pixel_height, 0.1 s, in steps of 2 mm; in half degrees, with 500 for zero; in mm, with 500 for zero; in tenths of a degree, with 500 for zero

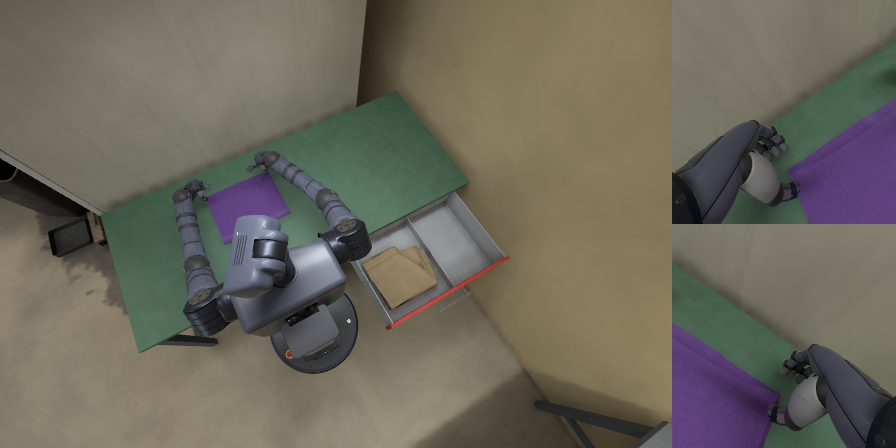R -346 1296 829, -12 99 -3, -53 -4 85, 46, tips 15 16 124, 21 77 126, 4 78 126, -13 78 122, -28 80 109. L -604 1296 689, 14 99 10, 39 3 -92, 46, tips 15 -16 124, 21 -77 125, 4 -77 125, -13 -78 122, -28 -80 109. Base. Camera 2183, 1 92 38, 100 -1 0

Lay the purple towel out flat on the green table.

R261168443500500500501t500500500i500499500m500500500r500499500l500499500 L204192443500500500501t500499500i500500500m500500500r500500500l500500500 B500500500
